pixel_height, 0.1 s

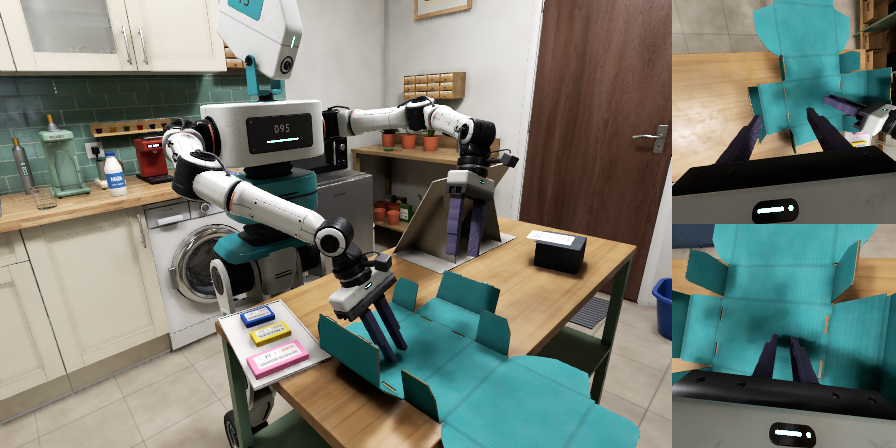R 95 482 636, 42 90 -9, -72 27 -64, 23. L 265 339 779, -16 93 -33, -70 -34 -62, 84. Base. Camera 504, -1 32 95, 100 4 0

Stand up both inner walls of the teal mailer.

R394352013501500500501 L465255143494498498460 B500500500
